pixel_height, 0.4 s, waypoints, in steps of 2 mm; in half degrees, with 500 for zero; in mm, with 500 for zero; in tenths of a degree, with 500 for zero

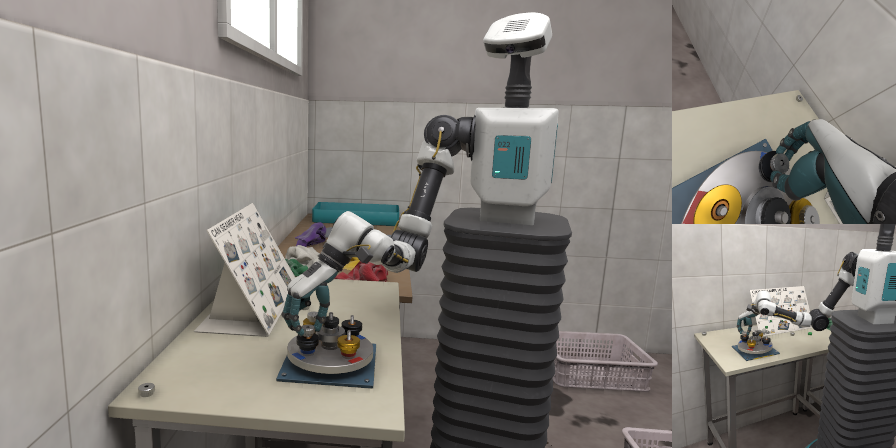R -49 428 1012, 1 100 -1, -91 1 -41, 23, tips 16 28 124, 23 67 125, 6 66 125, -10 41 57, -22 41 51. Base. Camera 1379, 0 20 98, 100 -2 0

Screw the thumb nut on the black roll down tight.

R307327475502614500485t500510498i499495499m500494498r500501499l500500500 B500500500
